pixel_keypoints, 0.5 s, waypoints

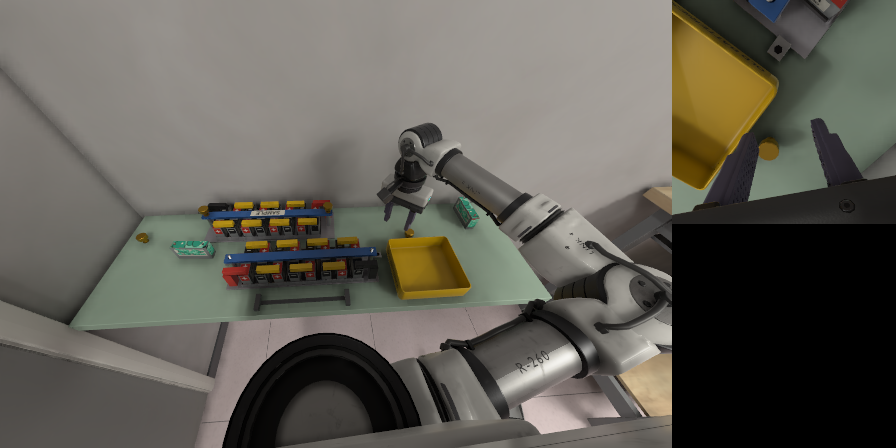R 167 -8 610, 0 69 73, -81 -43 41, 48. Base. Head -6 48. Camera 543, 0 -66 -75

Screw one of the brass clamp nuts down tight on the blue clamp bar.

R587449564587504565564492550 B500500500
